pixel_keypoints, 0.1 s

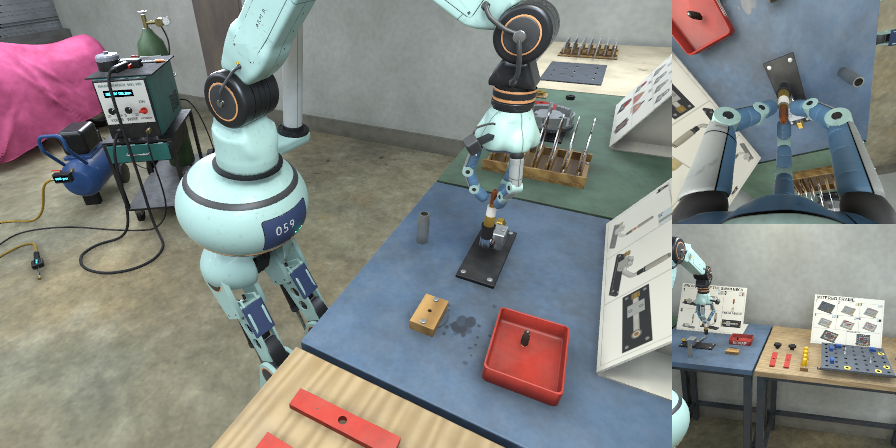R 265 -48 692, 4 84 55, -16 -54 83, 18, tips 0 -18 147, 14 8 146, -15 9 147. Base. Camera 518, -4 -83 -55

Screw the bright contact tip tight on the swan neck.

R670352500660462506653449494t500505500i497498501m505497500 B500500500
